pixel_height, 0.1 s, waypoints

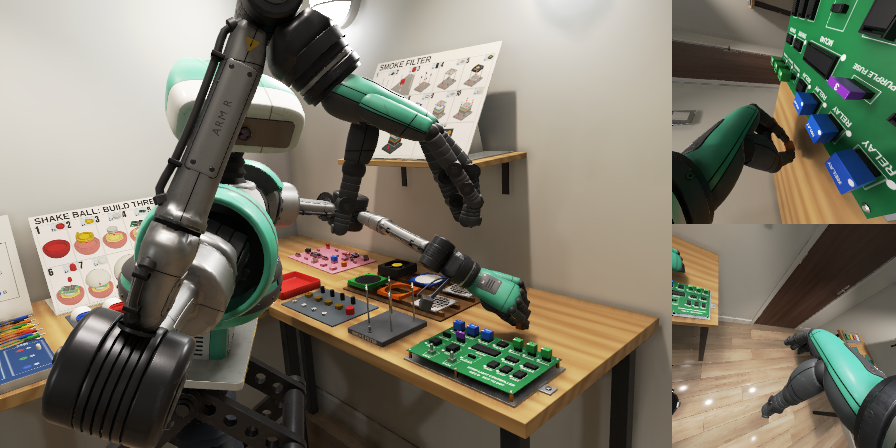R 54 102 471, 0 100 -1, 100 0 6, 96, tips 15 -12 123, 21 106 124, 4 106 125, -13 107 122, -28 104 102. L 339 456 978, 54 76 34, -58 4 82, 4, tips 15 -33 125, 16 -60 126, 7 -45 64, -10 -42 58, -21 -41 52. Base. Camera 486, -2 21 98, 100 9 0

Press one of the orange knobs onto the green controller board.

R401216384501500500500 L518322029504499494496t501491498i501507498m500500500r501501500l501501501 B500500500
